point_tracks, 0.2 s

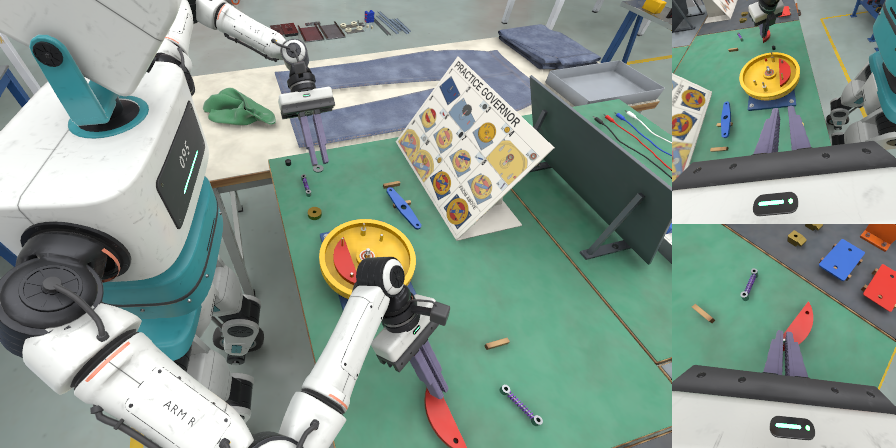R 186 299 663, 45 83 33, -69 55 -46, 5. L -40 -158 891, 23 97 2, -95 23 -20, 16. Base. Camera 735, 0 -65 -76
0: (411.9, 338.6, 0.624)
1: (440.5, 381.2, 0.669)
2: (432.7, 391.7, 0.658)
10: (307.4, 110.7, 0.889)
11: (311.5, 160.0, 0.888)
12: (325.7, 157.2, 0.895)
base: (0.000, 0.000, 0.000)

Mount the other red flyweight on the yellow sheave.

0: (411.0, 338.0, 0.615)
1: (440.5, 380.5, 0.661)
2: (434.8, 389.3, 0.651)
10: (307.2, 110.4, 0.889)
11: (311.2, 159.8, 0.888)
12: (325.5, 156.9, 0.895)
